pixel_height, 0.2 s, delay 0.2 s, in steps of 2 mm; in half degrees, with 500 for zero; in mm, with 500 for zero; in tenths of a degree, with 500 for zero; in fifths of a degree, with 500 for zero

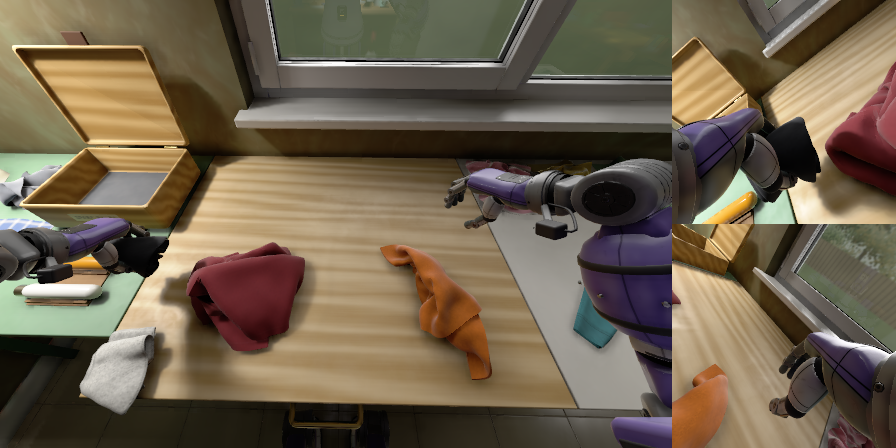R 263 361 306, -8 98 16, -46 -18 87, 40, tips 15 19 124, 21 74 126, 4 74 125, -12 75 122. L -409 414 230, 0 100 3, -5 3 -100, 29, tips 15 -23 124, 21 -66 125, 4 -69 125, -13 -62 122. Base. Head 0 53. Camera 1293, 0 79 61, 100 0 0

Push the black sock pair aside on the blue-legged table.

R460212466500500500501t500500500m500500500r500500499 L144286410500496500498t500498500i500501500m500500500r500500500 B500500500
